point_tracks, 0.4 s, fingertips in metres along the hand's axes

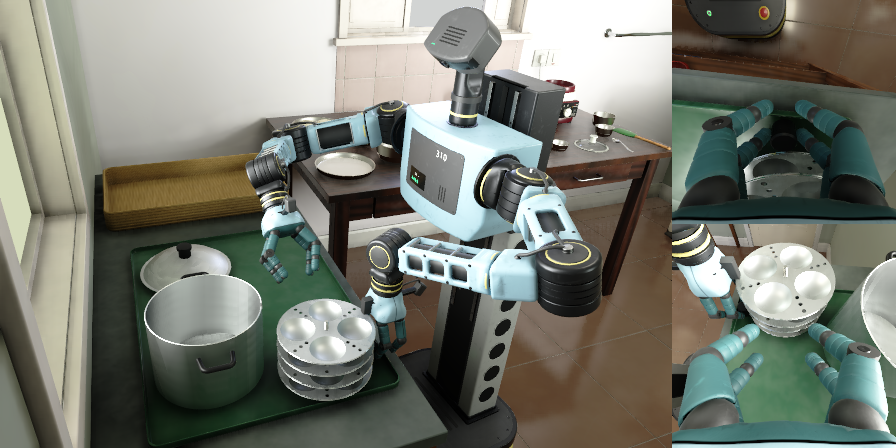R -79 93 1086, 31 92 -24, -89 19 -42, 50, tips 19 -33 131, 19 33 131, -19 33 131, -19 -33 131. L 89 240 1092, -4 87 49, 45 45 -77, 22, tips 19 19 131, 19 -19 131, -19 -22 132, -19 21 132. Base. Camera 767, 4 -87 -49
0: (278.5, 214.5, 1.114)
1: (311.3, 265.5, 1.100)
2: (279.2, 273.4, 1.071)
3 thumb: (0.019, -0.033, 0.131)
4 index: (0.019, 0.033, 0.131)
5 middle: (-0.019, 0.033, 0.131)
6 ring: (-0.019, -0.033, 0.131)
10: (384.5, 293.7, 1.034)
11: (384.7, 348.3, 1.076)
12: (374.1, 335.4, 1.108)
13 thumb: (0.019, 0.019, 0.131)
14 index: (0.019, -0.019, 0.131)
15 middle: (-0.019, -0.022, 0.132)
16 ring: (-0.019, 0.021, 0.132)
base: (0.000, 0.000, 0.000)

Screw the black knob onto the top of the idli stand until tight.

0: (278.7, 214.3, 1.114)
1: (311.4, 265.4, 1.100)
2: (279.3, 273.2, 1.071)
4 index: (0.019, 0.033, 0.132)
10: (387.7, 258.4, 0.996)
11: (388.0, 316.7, 1.037)
12: (376.7, 304.4, 1.070)
15 middle: (-0.019, -0.016, 0.131)
16 ring: (-0.019, 0.015, 0.130)
